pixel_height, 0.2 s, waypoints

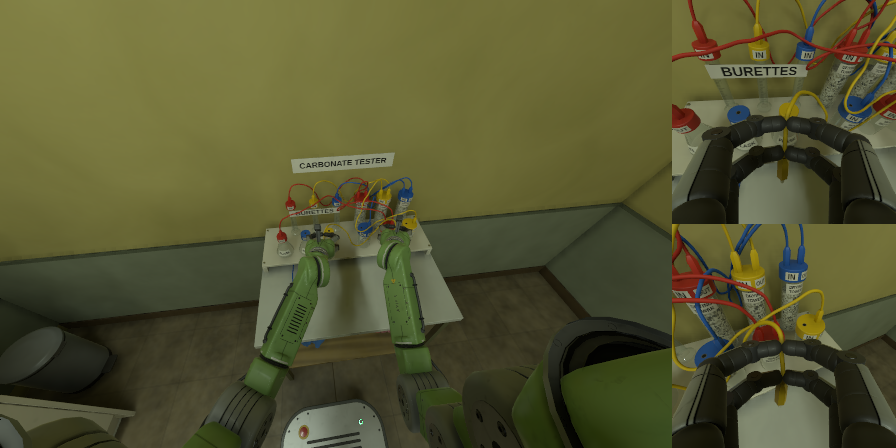R 220 624 554, 26 51 82, 96 -5 -27, 0, tips 19 -9 132, 18 6 132, -18 6 132, -18 -10 132. L -44 625 520, 5 50 86, 100 -5 -3, 0, tips 18 9 132, 18 -6 132, -18 -7 133, -18 9 133. Base. Camera 831, 0 73 69, 100 0 0

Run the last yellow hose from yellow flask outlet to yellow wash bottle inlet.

R410211237543511483500t500507496i500489493m500488493r500512493 L328218246546496497501t500492495i500512492m500513492r500487493 B500500500
